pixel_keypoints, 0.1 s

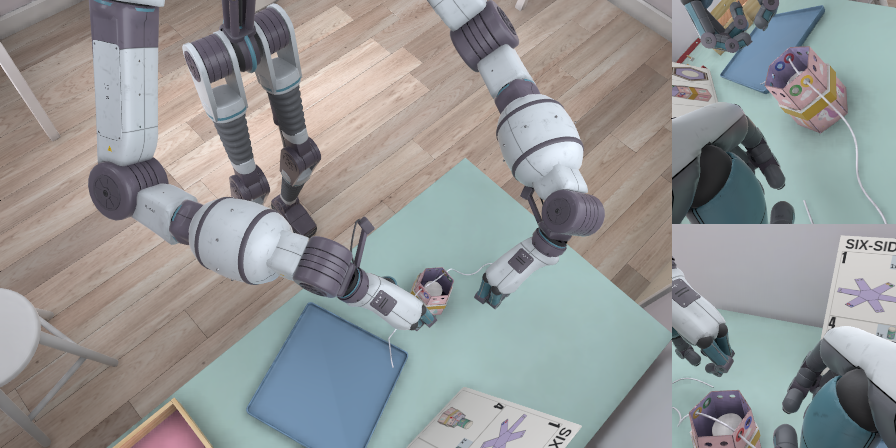R 147 156 1081, 33 14 93, 71 61 -34, 4, tips 24 40 133, 27 76 135, 9 54 93. L 351 145 1171, 10 52 85, 80 -55 24, 6, tips 24 -39 133, 26 -77 136, 9 -54 92. Base. Camera 1932, 6 -47 -88

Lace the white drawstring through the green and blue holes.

R559616500567608501578623499t500500500i500500500m500500500 L671560501664593501659601501t500500500i500500500m500500500 B500500500
